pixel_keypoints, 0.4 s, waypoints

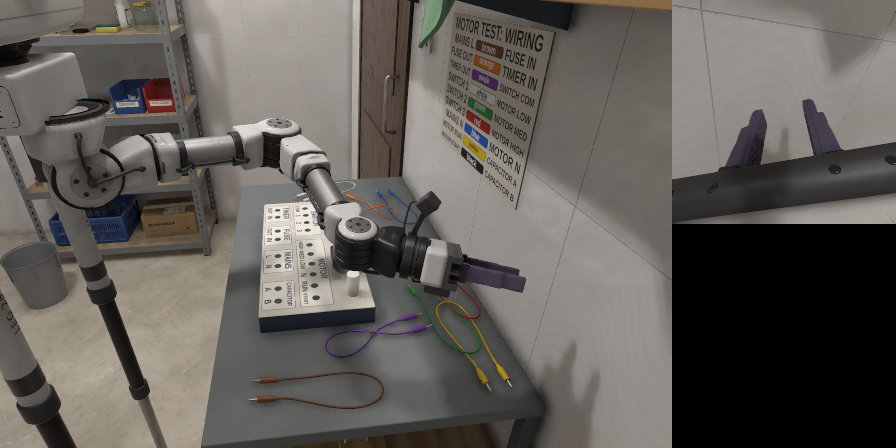R 244 76 598, 96 21 -21, -23 12 -97, 40. Base. Camera 636, -1 -87 -50

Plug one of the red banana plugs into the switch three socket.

R599590603648604685670621703 B500500500
